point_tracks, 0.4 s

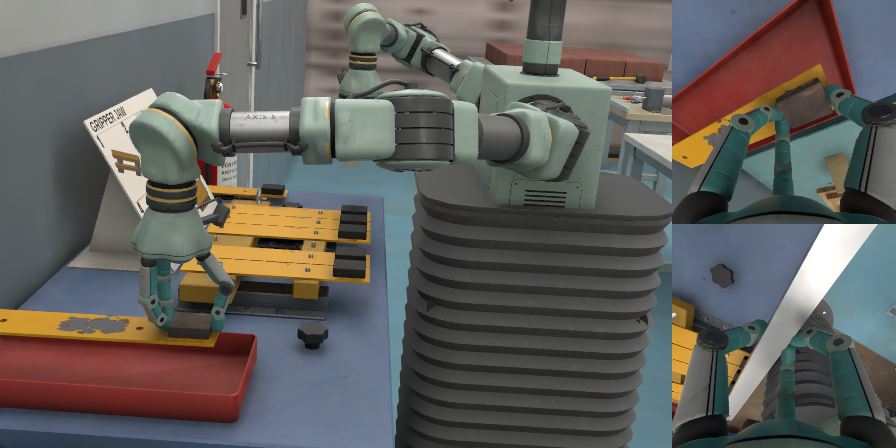R 48 -189 1717, -5 95 30, 100 6 -3, 21, tips 0 -30 147, 9 10 142, -7 10 142. L -206 118 986, -7 94 33, 100 8 -3, 31, tips 0 56 146, 5 -5 147, -5 -5 146. Base. Camera 516, 5 -95 -30
0: (360.6, 81.4, 1.681)
1: (347.9, 136.1, 1.717)
2: (366.5, 137.2, 1.716)
3: (0.000, -0.030, 0.147)
4: (0.009, 0.010, 0.142)
5: (-0.007, 0.010, 0.142)
10: (170.8, 227.2, 0.946)
11: (191.3, 318.6, 0.985)
12: (151.0, 315.2, 0.987)
13: (0.000, 0.056, 0.146)
14: (0.005, -0.005, 0.147)
15: (-0.005, -0.005, 0.146)
base: (0.000, 0.000, 0.000)

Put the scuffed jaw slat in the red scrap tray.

0: (361.1, 80.5, 1.681)
1: (351.7, 135.4, 1.717)
2: (363.3, 136.2, 1.716)
3: (0.000, 0.006, 0.127)
4: (0.009, -0.013, 0.135)
5: (-0.007, -0.013, 0.135)
10: (172.1, 237.7, 0.952)
11: (194.3, 328.8, 0.991)
12: (147.4, 324.2, 0.992)
13: (0.000, 0.022, 0.140)
14: (-0.028, 0.016, 0.115)
15: (0.025, 0.015, 0.116)
